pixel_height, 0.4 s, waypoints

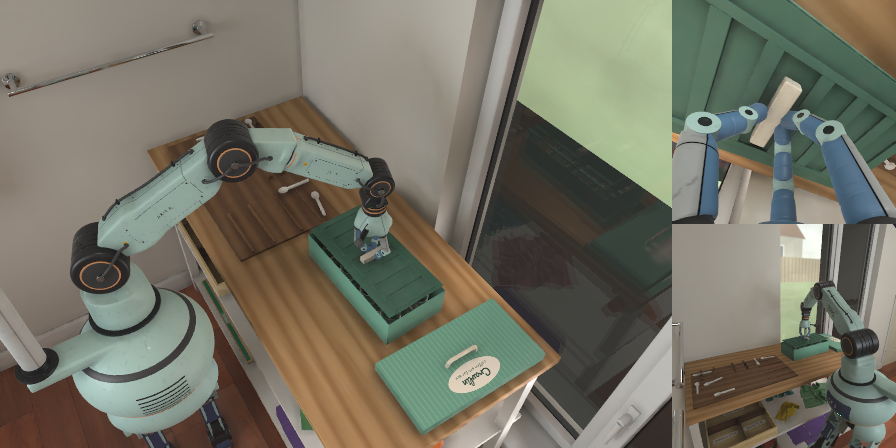R 88 1142 967, 0 100 0, -57 -1 82, 8, tips 0 -27 145, 5 1 146, -5 1 146. Base. Camera 1274, 0 73 68, 100 0 0

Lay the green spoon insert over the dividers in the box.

R371248127500500500518t500523489i469484473m531484473 B500500500
